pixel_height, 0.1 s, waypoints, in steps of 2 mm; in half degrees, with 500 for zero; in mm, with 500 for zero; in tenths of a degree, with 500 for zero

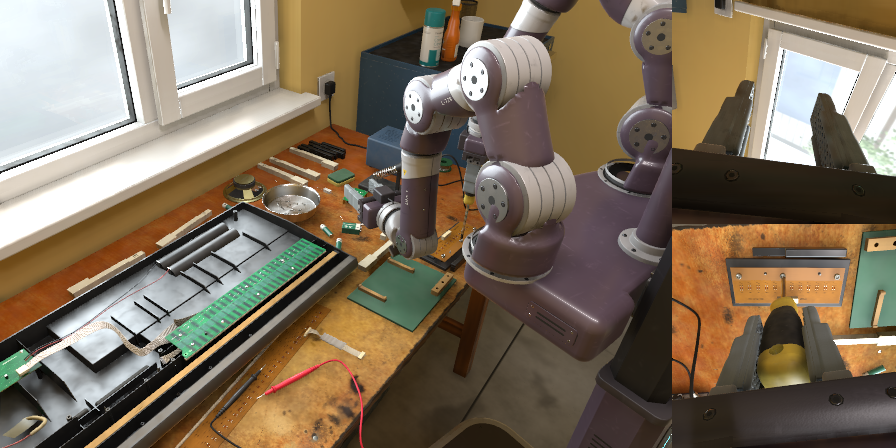R 328 609 1055, 0 100 0, -49 0 -87, 33. L 77 620 1031, -44 6 90, -90 0 -44, 50. Base. Camera 1553, 2 57 82, 100 -4 0

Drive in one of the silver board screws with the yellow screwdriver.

R472182471500418500467 L360189466500502500500 B500500500
